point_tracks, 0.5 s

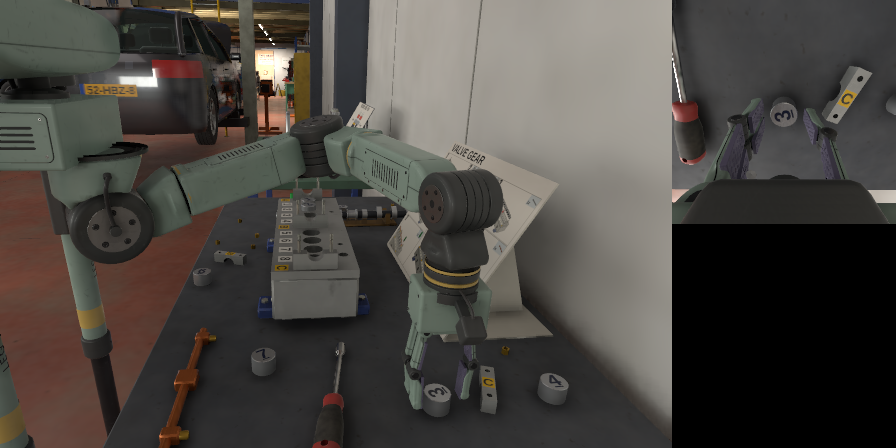R 132 206 570, -2 94 33, 100 -1 9, 51. Base. Camera 418, 2 -94 -33
0: (446.9, 301.0, 0.530)
1: (410.3, 385.1, 0.567)
2: (464.4, 382.4, 0.573)
base: (0.000, 0.000, 0.000)

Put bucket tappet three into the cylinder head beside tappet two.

0: (446.5, 303.2, 0.532)
1: (419.3, 386.6, 0.569)
2: (455.2, 384.8, 0.573)
